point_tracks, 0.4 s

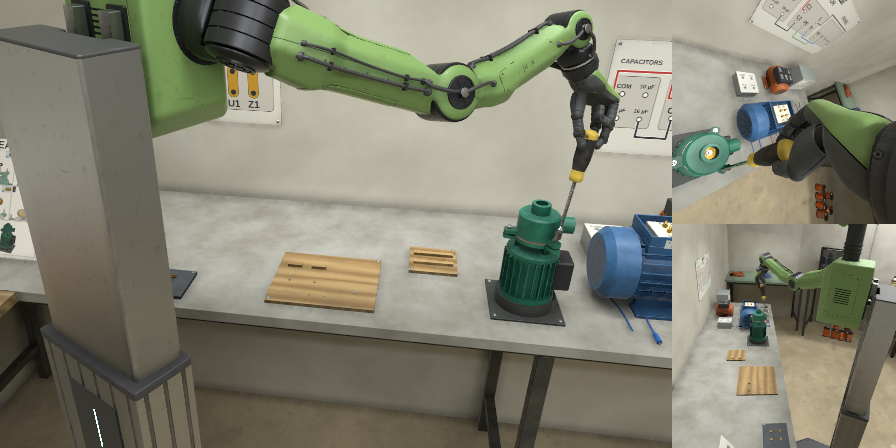R 491 -160 1146, -1 99 14, 86 -6 51, 23, tips 14 26 124, 24 65 126, 7 64 125, -10 43 56. Base. Camera 767, 2 -89 -46
0: (592.3, 77.4, 1.129)
1: (580.5, 140.5, 1.135)
2: (594.7, 140.7, 1.157)
3: (0.014, 0.026, 0.124)
4: (0.024, 0.065, 0.126)
5: (0.007, 0.064, 0.125)
6: (-0.010, 0.043, 0.056)
base: (0.000, 0.000, 0.000)

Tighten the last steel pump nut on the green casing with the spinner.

0: (604.0, 79.5, 1.113)
1: (583.7, 142.1, 1.138)
2: (595.1, 143.2, 1.148)
3: (0.017, 0.044, 0.119)
4: (0.022, 0.053, 0.122)
5: (0.006, 0.058, 0.122)
